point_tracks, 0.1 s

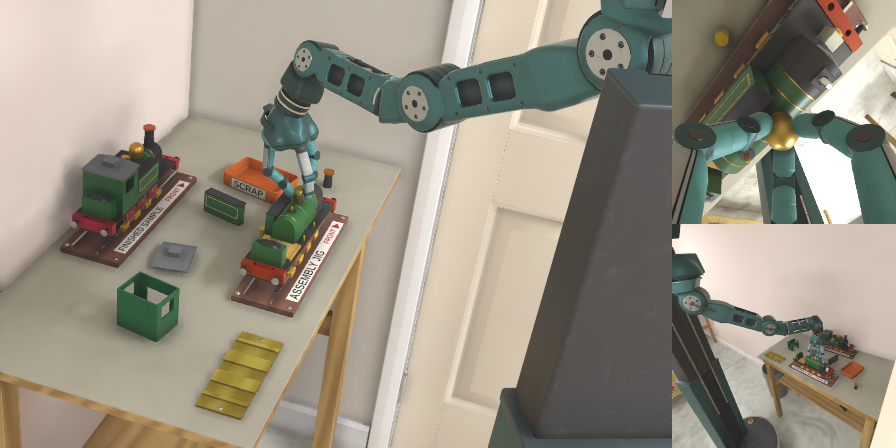R -62 -64 1773, 16 86 49, 98 -9 -16, 21, tips 0 -19 152, 15 8 152, -17 10 152. Base. Camera 1013, 12 -84 -52
0: (287.9, 126.1, 1.714)
1: (289.2, 188.1, 1.777)
2: (311.4, 185.8, 1.770)
3: (0.000, -0.019, 0.152)
4: (0.015, 0.008, 0.152)
5: (-0.017, 0.010, 0.152)
base: (0.000, 0.000, 0.000)

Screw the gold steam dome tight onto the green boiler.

0: (289.6, 123.5, 1.723)
1: (293.4, 186.6, 1.779)
2: (305.8, 187.6, 1.767)
3: (0.000, -0.007, 0.146)
4: (0.001, 0.003, 0.145)
5: (-0.003, 0.005, 0.145)
